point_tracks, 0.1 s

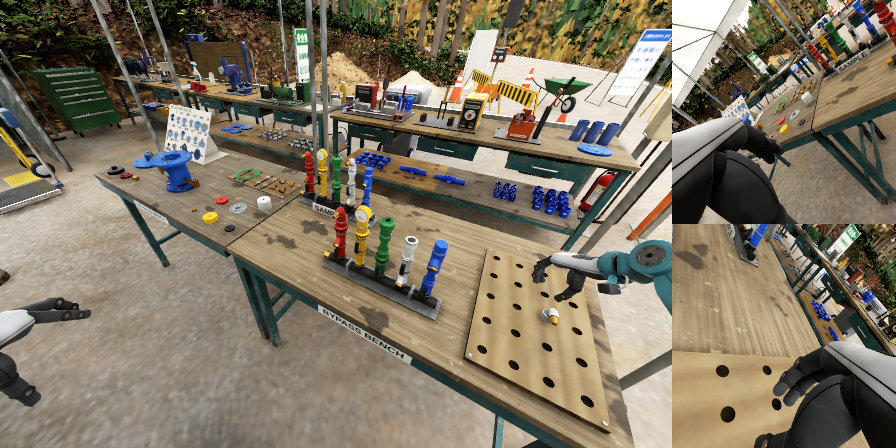R 543 161 630, -1 79 61, -18 -60 78, 41, tips 15 19 125, 24 75 125, 6 75 126. L -431 197 382, -1 60 80, 3 80 -60, 96, tips 15 12 123, 21 -106 124, 4 -106 125. Base. Head -8 38. Camera 619, 0 -79 -61
0: (577.0, 252.5, 0.557)
1: (559.2, 296.5, 0.606)
2: (538.6, 277.1, 0.654)
3: (0.015, 0.019, 0.125)
4: (0.024, 0.075, 0.125)
5: (0.006, 0.075, 0.126)
10: (-36.0, 331.0, 0.286)
11: (29.2, 396.8, 0.347)
12: (78.2, 312.7, 0.417)
13: (0.015, 0.012, 0.123)
14: (0.021, -0.106, 0.124)
15: (0.004, -0.106, 0.125)
base: (0.000, 0.000, 0.000)
head: (-0.139, 0.661)

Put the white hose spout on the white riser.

0: (591.3, 265.3, 0.552)
1: (573.1, 308.6, 0.601)
2: (550.4, 288.1, 0.649)
3: (0.015, 0.018, 0.125)
10: (-35.8, 330.9, 0.286)
11: (29.3, 396.7, 0.347)
12: (78.2, 312.7, 0.417)
head: (-0.138, 0.661)
